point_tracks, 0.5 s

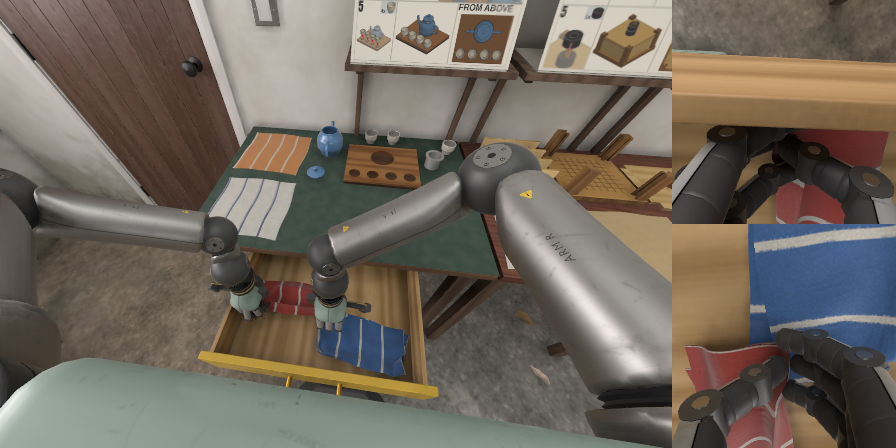R -12 256 673, 0 62 78, -13 78 -62, 0, tips 0 -6 142, 23 3 143, 0 12 147, -23 4 144. L -221 235 693, 0 62 78, 16 -77 61, 0, tips 0 5 139, 23 10 141, 0 -13 145, -23 9 142. Base. Camera 1375, 0 -62 -78
0: (329.9, 299.2, 0.579)
1: (331.2, 311.9, 0.679)
2: (330.2, 319.3, 0.667)
3: (0.000, -0.006, 0.142)
4: (0.023, 0.003, 0.143)
5: (0.000, 0.012, 0.147)
6: (-0.023, 0.004, 0.144)
10: (245.5, 288.0, 0.599)
11: (258.9, 301.9, 0.699)
12: (256.4, 308.8, 0.687)
13: (0.000, 0.005, 0.139)
14: (0.023, 0.010, 0.141)
15: (0.000, -0.013, 0.145)
16: (-0.023, 0.009, 0.142)
base: (0.000, 0.000, 0.000)

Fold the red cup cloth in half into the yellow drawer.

0: (329.5, 305.3, 0.577)
1: (330.9, 317.1, 0.677)
2: (329.9, 324.6, 0.665)
3: (0.000, 0.002, 0.138)
5: (0.000, 0.002, 0.144)
6: (-0.023, 0.003, 0.143)
10: (244.2, 294.4, 0.595)
11: (257.9, 307.4, 0.695)
12: (255.4, 314.4, 0.683)
13: (0.000, 0.001, 0.137)
15: (0.000, -0.009, 0.143)
16: (-0.023, 0.010, 0.141)
